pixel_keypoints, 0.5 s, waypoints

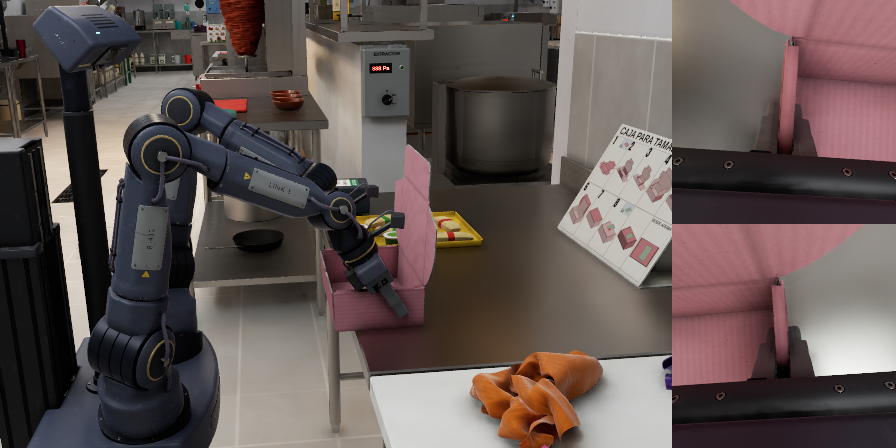R 115 151 1341, 55 78 29, 11 28 -95, 9. L 82 94 1572, 55 78 29, 11 28 -95, 9. Base. Camera 1366, -2 -96 -28

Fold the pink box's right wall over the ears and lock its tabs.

R527551501562623501565632501 L508500500540568503538563498 B500500500
